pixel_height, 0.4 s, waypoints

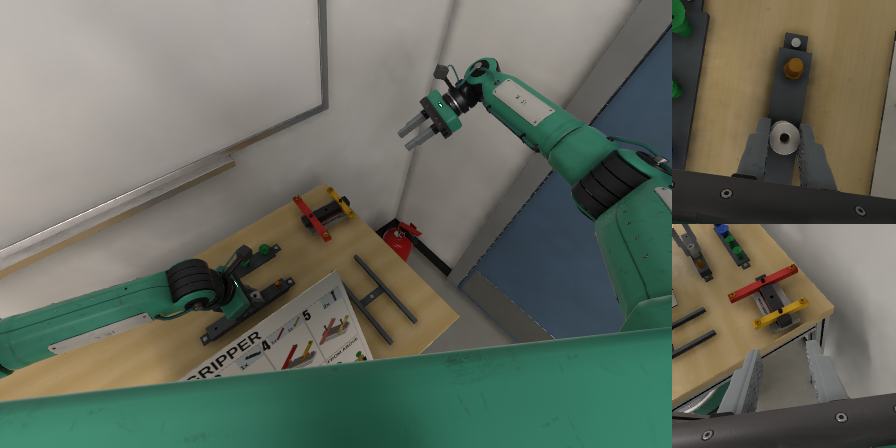R 181 512 621, -75 64 -19, -25 -1 97, 40. L -193 700 272, 32 92 24, 61 0 -79, 24. Base. Camera 741, 0 82 57, 100 0 0

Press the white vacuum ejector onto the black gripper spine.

R406138230 L259281077500498500489 B500500500
